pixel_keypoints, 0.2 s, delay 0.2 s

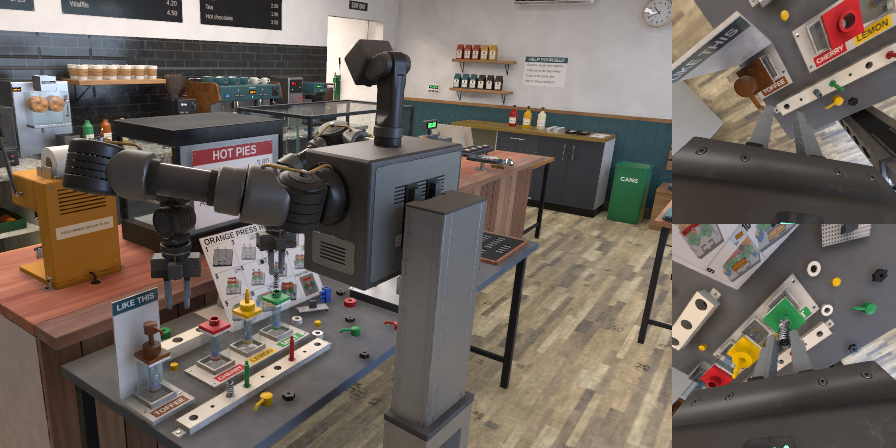R -180 138 1692, -4 96 29, 92 -8 39, 18. L -377 188 1343, -4 96 29, 98 -1 18, 28. Base. Camera 856, 3 -96 -29

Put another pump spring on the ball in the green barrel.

R440514501436572502445570500 L341546500
